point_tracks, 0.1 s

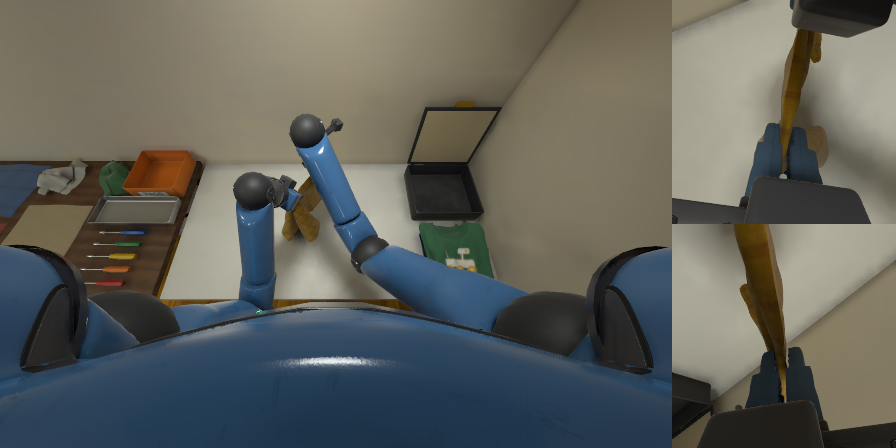R -48 -185 712, 7 6 100, -85 -53 9, 9. L -121 -84 662, 18 -8 98, 84 53 -11, 9. Base. Head 0 63. Camera 796, 0 -45 -89
0: (313.9, 150.0, 0.592)
1: (323.8, 167.0, 0.710)
2: (316.0, 162.4, 0.713)
10: (276.2, 192.8, 0.545)
11: (298.0, 197.3, 0.661)
12: (290.0, 192.2, 0.664)
base: (0.000, 0.000, 0.000)
head: (0.003, 1.098)

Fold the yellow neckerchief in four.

0: (322.1, 148.0, 0.587)
1: (330.6, 164.5, 0.705)
2: (324.3, 159.8, 0.707)
10: (280.7, 186.6, 0.542)
11: (301.5, 192.3, 0.658)
12: (294.9, 187.1, 0.661)
